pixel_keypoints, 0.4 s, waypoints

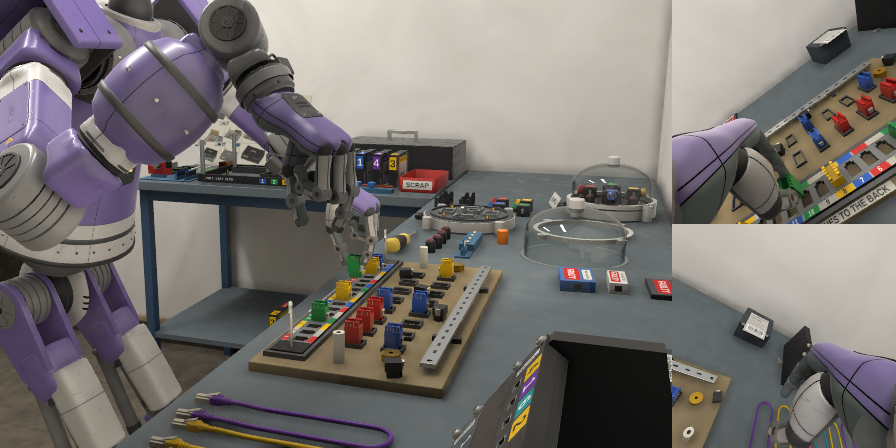R -17 -8 821, 0 98 21, 82 12 -56, 19, tips 14 23 124, 15 70 126, 7 44 74, -10 40 66. L 32 53 1208, 6 98 19, -94 -1 34, 6, tips 15 -31 124, 16 -60 125, 6 -44 66, -10 -41 58. Base. Camera 384, 0 -98 -21

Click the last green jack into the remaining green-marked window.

R483323500468485502500491499t500500500i500500499m500500500r500500500 L514454503511563502523564504t504468486i506531484m500500497r500498498 B500500500
